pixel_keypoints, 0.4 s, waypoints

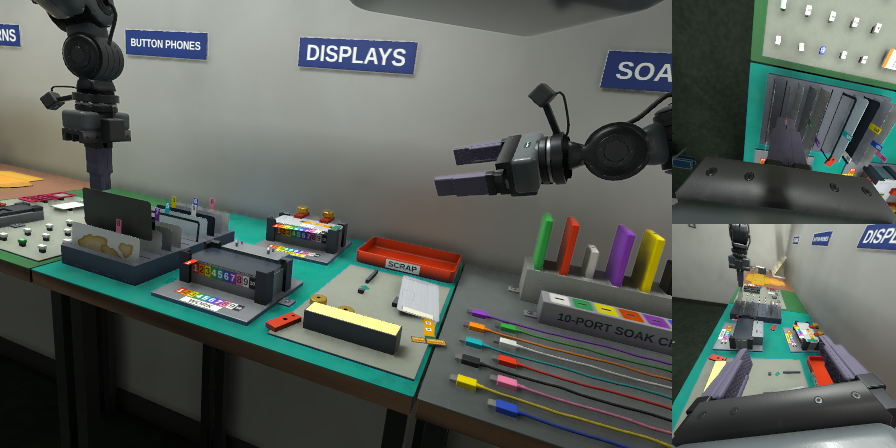R 181 -83 651, -82 3 57, 46 -53 71, 94. L -418 -74 752, -10 96 27, 38 -22 90, 0. Base. Camera 316, 10 -96 -25

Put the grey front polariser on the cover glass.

R701404498606444499625395499 L243290401272395448262402451 B500500500
